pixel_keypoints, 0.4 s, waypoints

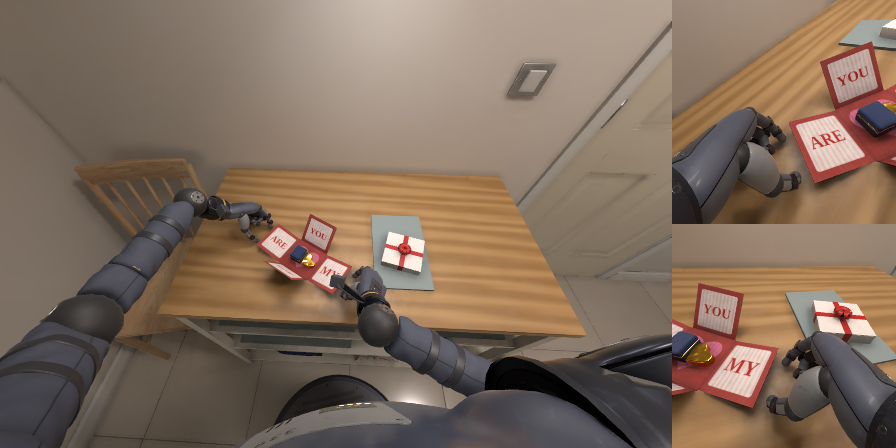R 38 162 660, -43 31 85, 55 -66 52, 30, tips 15 15 124, 15 78 125, 6 44 75, -10 40 66, -22 39 59. L -229 24 769, 31 73 61, -55 66 -52, 31, tips 15 -15 124, 15 -78 125, 6 -44 74, -10 -40 66, -21 -39 60. Base. Head -12 52. Camera 636, 0 -62 -78

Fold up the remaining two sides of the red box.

R533577513503597507514573514t500500500i500500500m500500500r500500500l501500500 L409468497423523493436504500t500501500i500500500m500500500r500500500l500500500 B500500500
